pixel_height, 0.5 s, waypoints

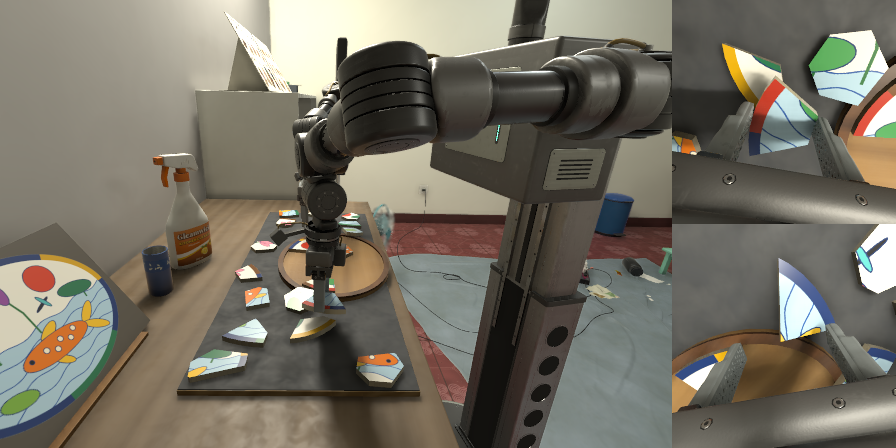R -62 377 1072, 1 100 -1, 59 0 81, 80. L -20 376 607, -1 100 0, 10 0 100, 60. Camera 449, 1 34 94, 100 -2 0

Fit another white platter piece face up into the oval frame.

R294207072501441501500 L341273070500439499492
